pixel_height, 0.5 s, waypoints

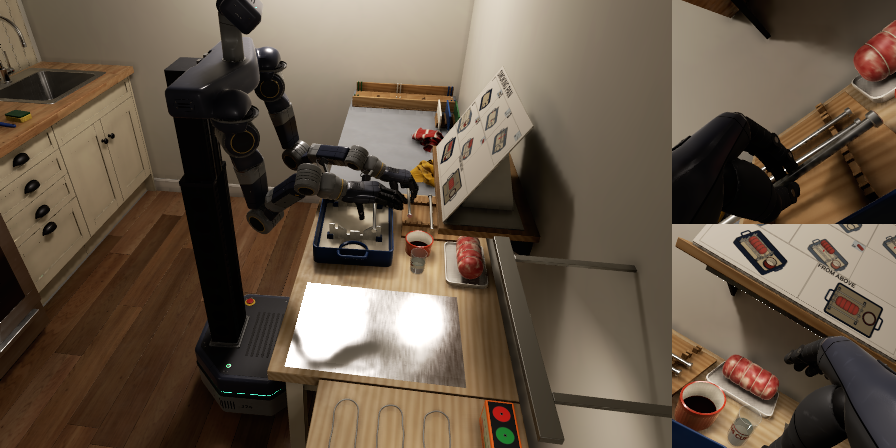R 132 739 1131, 49 85 17, 87 -49 -5, 96, tips 15 -12 123, 21 106 124, 4 106 125, -13 107 122, -28 104 102. L 264 882 1411, 42 91 -6, -90 42 11, 4, tips 15 -36 124, 23 -56 125, 6 -55 125, -10 -41 57, -22 -41 52. Base. Camera 961, 1 57 82, 100 -1 0

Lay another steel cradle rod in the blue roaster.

R379208222500500500500t500500500 L378199094501497507496t501488496i499506498m500507497r500498499l500500499 B500500500
